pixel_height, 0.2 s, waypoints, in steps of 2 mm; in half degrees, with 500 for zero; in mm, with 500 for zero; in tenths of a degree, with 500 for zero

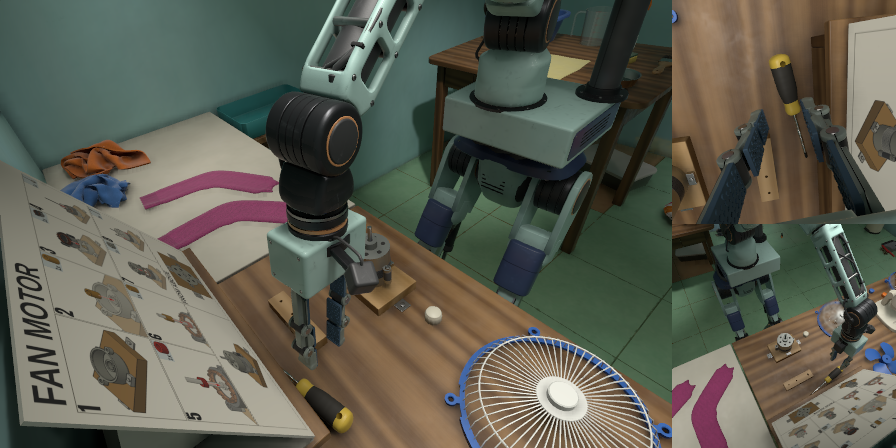R -60 431 295, -9 99 -11, -67 -14 -73, 39. Base. Camera 1338, -6 63 78, 100 10 0

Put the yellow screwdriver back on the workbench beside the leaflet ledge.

done
